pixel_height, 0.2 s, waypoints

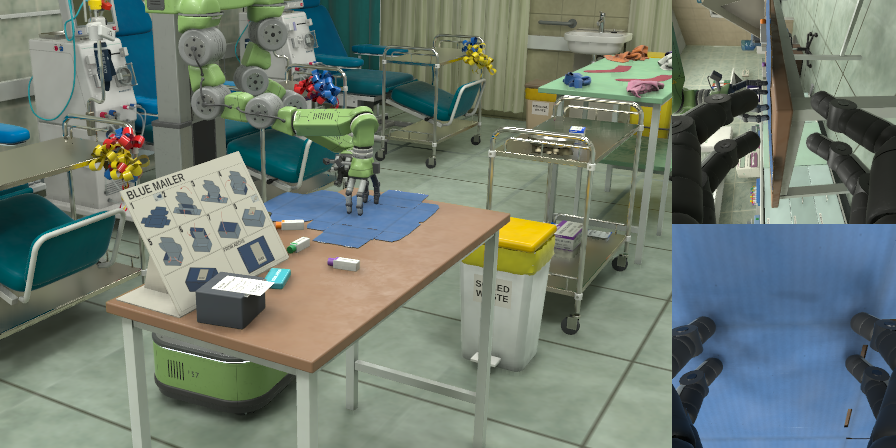R 82 777 2479, 1 100 0, 43 0 90, 99, tips 18 -58 147, 18 57 146, -18 58 147, -18 -60 147. L 19 792 2861, -18 11 -98, 2 99 11, 38, tips 18 27 146, 18 -27 146, -18 -27 146, -18 27 146. Base. Camera 794, 0 32 95, 100 0 0

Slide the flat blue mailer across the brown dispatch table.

R358202011500500501502t500501500i500502500m500500500r500503501 L341175002500500500501t500500500i500500500m500500500r500500500 B500500500
